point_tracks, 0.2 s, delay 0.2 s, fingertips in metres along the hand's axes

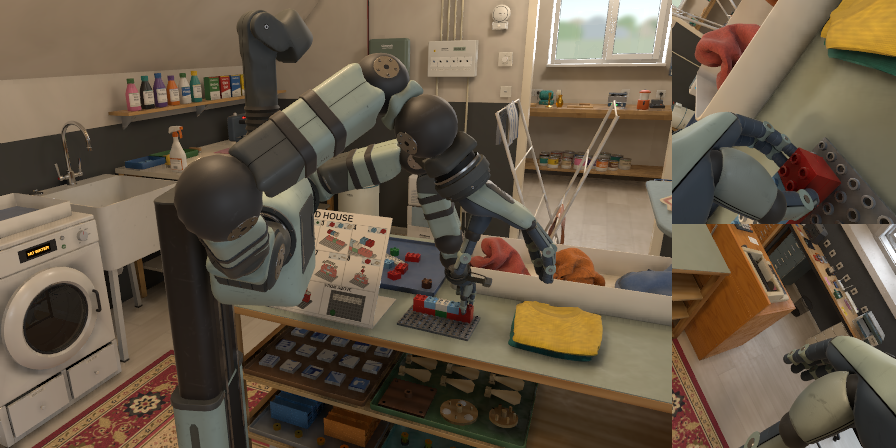R 202 55 648, 2 95 31, 99 2 -12, 81, tips 13 -10 103, 18 89 104, 3 90 105, -11 90 102. L 346 219 1402, 2 95 31, -47 28 -84, 31, tips 13 -16 104, 20 -60 105, 6 -60 105, -8 -36 47. Base. Camera 701, -2 -95 -31
0: (507.2, 172.0, 0.610)
1: (457.6, 266.3, 0.654)
2: (541.7, 268.5, 0.642)
3 thumb: (0.013, -0.010, 0.103)
4 index: (0.018, 0.089, 0.104)
5 middle: (0.003, 0.090, 0.105)
6 ring: (-0.011, 0.090, 0.102)
10: (467.5, 263.6, 1.364)
11: (462.3, 309.4, 1.380)
12: (467.4, 301.5, 1.423)
13 thumb: (0.013, -0.016, 0.104)
14 index: (0.020, -0.060, 0.105)
15 middle: (0.006, -0.060, 0.105)
16 ring: (-0.008, -0.036, 0.047)
base: (0.000, 0.000, 0.000)

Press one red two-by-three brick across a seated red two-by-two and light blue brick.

0: (507.1, 172.0, 0.610)
1: (457.5, 266.4, 0.654)
2: (541.6, 268.6, 0.642)
10: (466.2, 244.3, 1.363)
11: (460.8, 291.4, 1.373)
12: (467.0, 282.1, 1.427)
13 thumb: (0.013, -0.011, 0.104)
14 index: (0.020, -0.067, 0.105)
15 middle: (0.006, -0.067, 0.105)
16 ring: (-0.008, -0.034, 0.053)
